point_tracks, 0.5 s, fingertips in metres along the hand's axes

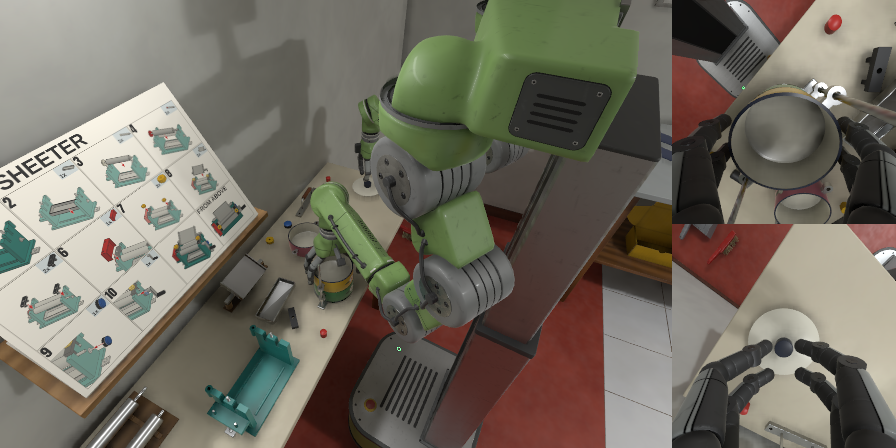R 119 -183 1339, 2 71 70, 23 68 -70, 24, tips 19 -20 147, 18 20 146, -18 20 146, -18 -20 146. L -7 126 1004, 2 71 70, -97 20 -17, 118, tips 19 67 147, 18 -67 147, -18 -67 147, -18 67 147. Base. Camera 1679, -2 -71 -70
0: (368.9, 144.9, 1.255)
1: (365.7, 169.7, 1.354)
2: (369.2, 176.6, 1.324)
3 thumb: (0.019, -0.020, 0.147)
4 index: (0.018, 0.020, 0.146)
5 middle: (-0.018, 0.020, 0.146)
6 ring: (-0.018, -0.020, 0.146)
10: (331.0, 239.0, 0.920)
11: (307.7, 274.4, 0.992)
12: (356.4, 263.4, 1.015)
13 thumb: (0.019, 0.067, 0.147)
14 index: (0.018, -0.067, 0.147)
15 middle: (-0.018, -0.067, 0.147)
16 ring: (-0.018, 0.067, 0.147)
base: (0.000, 0.000, 0.000)

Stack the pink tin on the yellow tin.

0: (368.9, 144.8, 1.255)
1: (365.7, 169.7, 1.354)
2: (369.3, 176.7, 1.324)
4 index: (0.018, 0.020, 0.147)
5 middle: (-0.018, 0.020, 0.147)
10: (330.5, 224.2, 0.883)
11: (305.7, 262.3, 0.955)
12: (357.5, 250.9, 0.979)
13 thumb: (0.019, 0.069, 0.146)
14 index: (0.018, -0.069, 0.147)
15 middle: (-0.018, -0.069, 0.147)
16 ring: (-0.018, 0.069, 0.147)
